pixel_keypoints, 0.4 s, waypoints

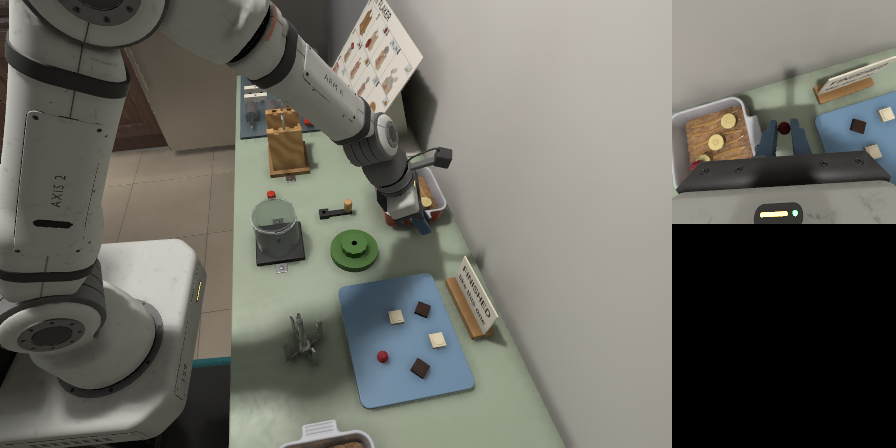R 168 -2 695, 52 56 64, -4 77 -64, 19. Camera 626, -1 -64 -77

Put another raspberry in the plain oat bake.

R567392580589439575592456583
